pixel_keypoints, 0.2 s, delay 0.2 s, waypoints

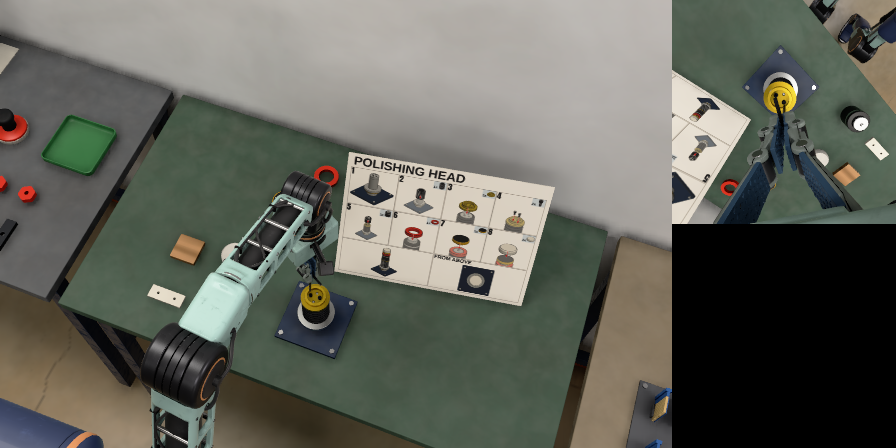R -50 91 1509, 0 48 88, -78 55 -31, 3. Base. Camera 1614, 0 -48 -88

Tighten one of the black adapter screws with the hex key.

R471525501476563501471574501 B500500500
